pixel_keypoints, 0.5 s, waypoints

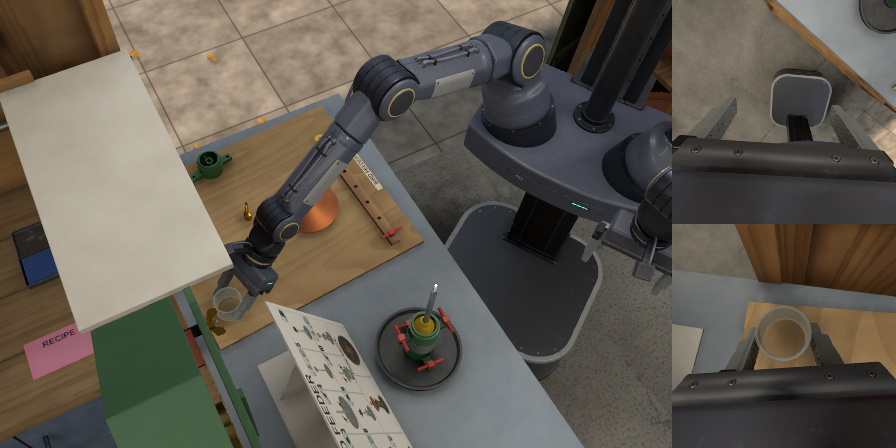R -216 159 1374, -49 76 43, -65 -64 40, 56. L 480 77 1133, 0 52 85, -85 -45 28, 110. Base. Camera 1306, 0 -52 -85

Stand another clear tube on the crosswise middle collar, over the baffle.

R459493392454592393423568385 L811513500 B500500500
